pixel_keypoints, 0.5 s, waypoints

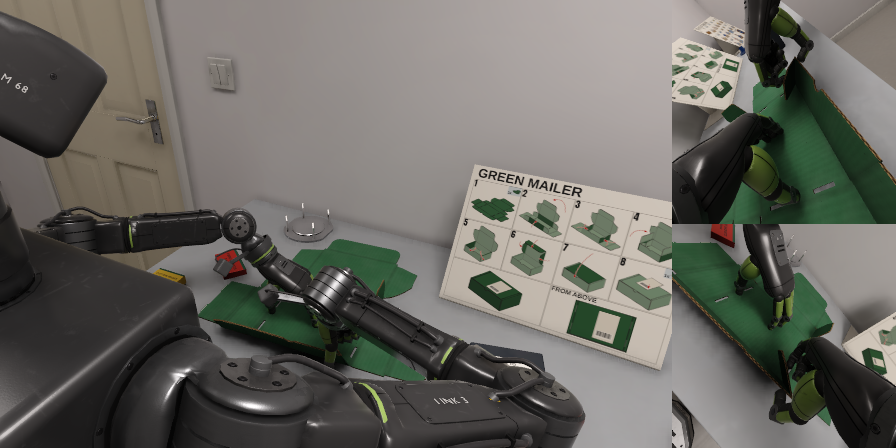R -3 232 852, 0 91 42, 18 -42 89, 21, tips 17 21 106, 17 71 108, 6 44 75, -10 40 66, -21 39 60. L -91 192 978, 3 85 52, -95 -14 28, 88, tips 7 3 123, 18 -99 124, 1 -101 123, -13 -98 122, -28 -98 105. Base. Camera 1488, -1 -87 -50

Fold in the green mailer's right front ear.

R493603511491695514495677508t500501500i500497498m500500496r500500497l501500497 L451586508430645505474664508t508498501i503504501m502503502r500500500 B500500500
